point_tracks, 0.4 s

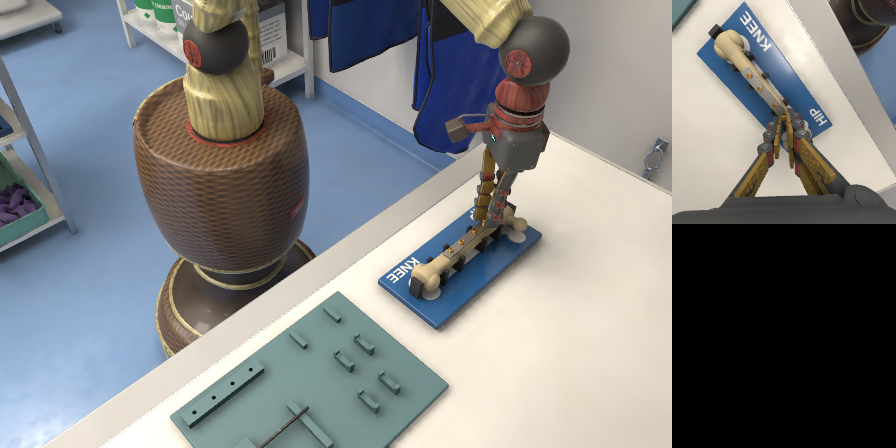R 241 -16 923, 0 70 71, -13 -71 70, 7. Base. Camera 730, 0 -70 -72
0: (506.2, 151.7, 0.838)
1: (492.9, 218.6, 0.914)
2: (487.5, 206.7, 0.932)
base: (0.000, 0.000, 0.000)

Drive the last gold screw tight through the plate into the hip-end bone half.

0: (505.4, 154.9, 0.834)
1: (485.4, 218.8, 0.915)
2: (493.6, 212.6, 0.924)
